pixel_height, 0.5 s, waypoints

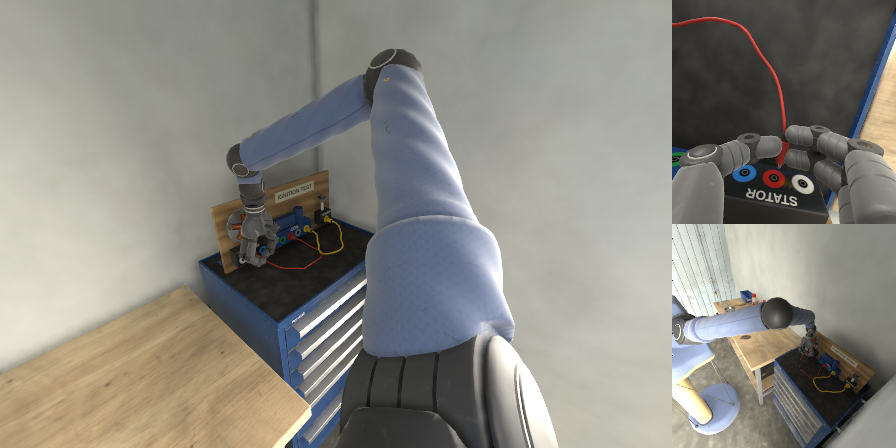R -249 546 791, 0 100 1, -53 0 -85, 3, tips 0 -14 158, 15 11 160, -15 11 160. Base. Head -64 27. Camera 604, 0 46 89, 100 0 0

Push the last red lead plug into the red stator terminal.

R259258051498500497497t500511494i500491496m500490495 B500500500
